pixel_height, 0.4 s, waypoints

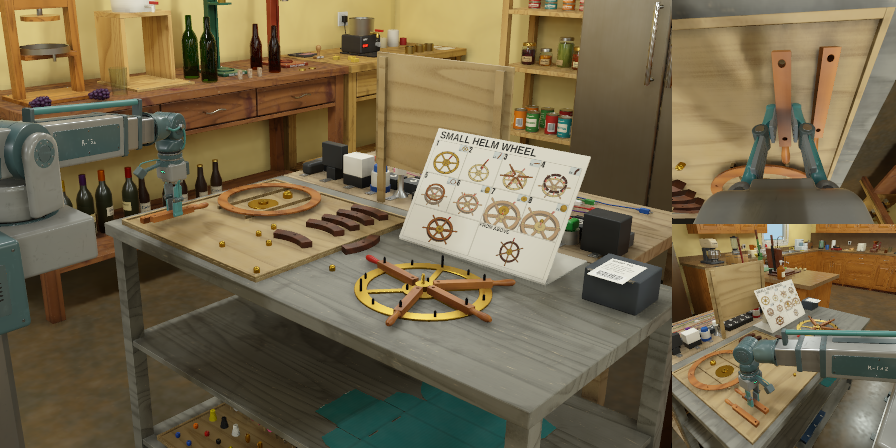R -434 660 1980, 0 100 0, -71 0 70, 17. Camera 703, 0 33 94, 100 0 0

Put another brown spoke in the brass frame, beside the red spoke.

R195199082500496501491
